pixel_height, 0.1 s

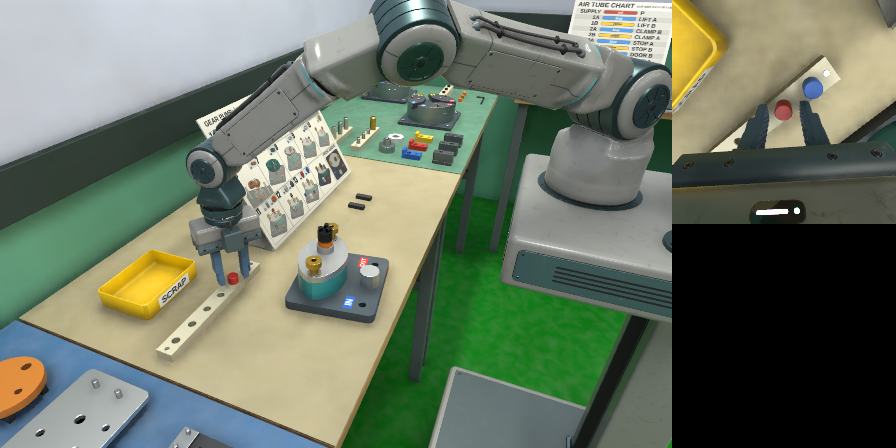R -192 515 666, 0 100 0, 86 0 50, 34. Base. Camera 550, 0 52 85, 100 0 0

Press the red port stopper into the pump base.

R232273034500500500492 B500500500
